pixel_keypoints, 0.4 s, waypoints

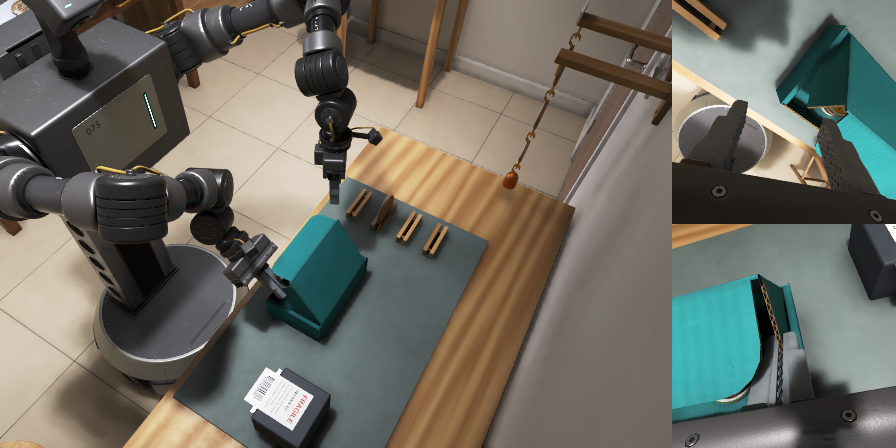R -117 145 1093, 64 71 29, -52 68 -52, 2. L -1 -80 1159, -1 72 69, -7 69 -72, 60. Base. Camera 1090, 3 -60 -80

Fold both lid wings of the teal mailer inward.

R406542499447595498443603501 L511405465503486470485449456 B500500500
